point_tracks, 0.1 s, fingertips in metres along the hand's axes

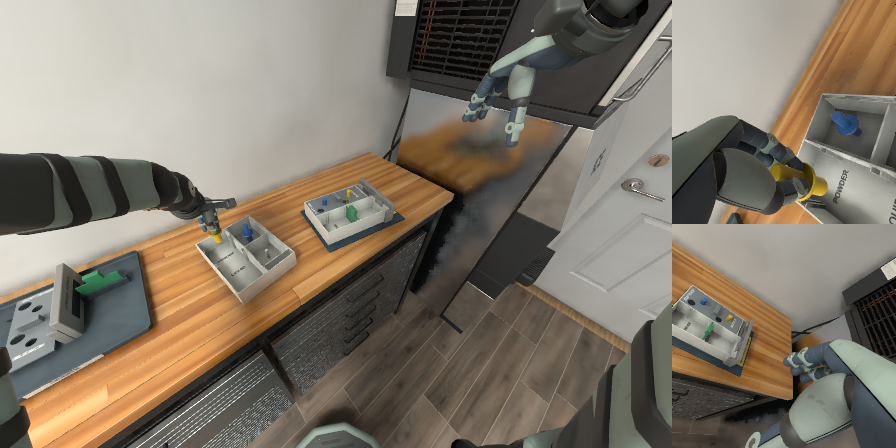R 228 -146 335, -1 73 68, -14 -68 72, 81, tips 13 -10 103, 18 89 104, 3 90 105, -11 90 102. L -314 8 579, 0 74 68, 39 63 -68, 7, tips 13 -28 104, 18 -47 105, 2 -49 105, -11 -42 102. Base. Head -8 43. Camera 1579, 0 -73 -68
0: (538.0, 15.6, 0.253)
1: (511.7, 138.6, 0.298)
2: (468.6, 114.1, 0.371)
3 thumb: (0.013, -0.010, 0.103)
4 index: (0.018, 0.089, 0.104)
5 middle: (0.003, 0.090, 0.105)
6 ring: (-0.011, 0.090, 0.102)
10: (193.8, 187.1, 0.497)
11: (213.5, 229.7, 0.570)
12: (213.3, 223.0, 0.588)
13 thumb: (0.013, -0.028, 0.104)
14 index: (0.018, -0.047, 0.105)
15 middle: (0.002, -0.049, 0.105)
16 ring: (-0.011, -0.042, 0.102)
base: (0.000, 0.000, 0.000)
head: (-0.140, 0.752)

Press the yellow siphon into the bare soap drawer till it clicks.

0: (538.1, 15.6, 0.253)
1: (511.8, 138.7, 0.298)
2: (468.7, 114.1, 0.371)
10: (218.7, 185.7, 0.503)
11: (234.9, 227.3, 0.577)
12: (234.7, 222.3, 0.591)
13 thumb: (0.013, -0.042, 0.099)
14 index: (0.017, -0.038, 0.102)
15 middle: (0.003, -0.044, 0.103)
16 ring: (-0.011, -0.042, 0.103)
